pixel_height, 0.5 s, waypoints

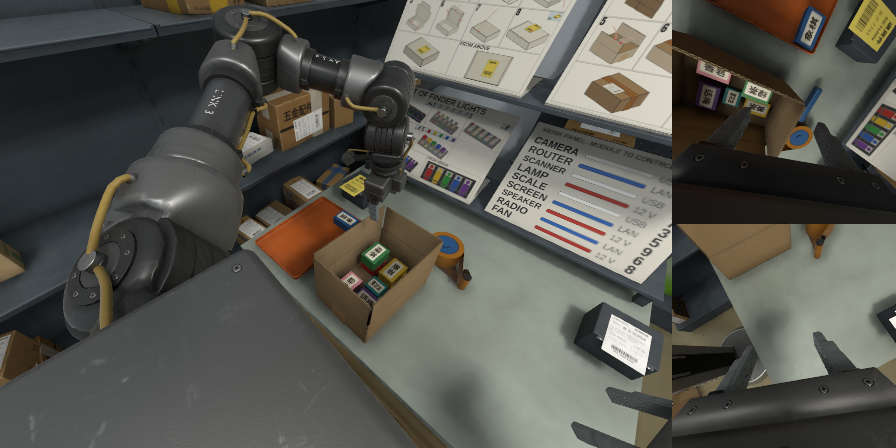R 379 461 68, -25 85 47, 88 0 48, 79. L 122 450 509, 12 98 17, 55 -21 81, 88. Base. Head 49 46. Camera 696, 0 72 69, 100 0 0

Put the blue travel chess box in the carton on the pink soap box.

R602413235500500500500 L363183213484395494504 B500500501
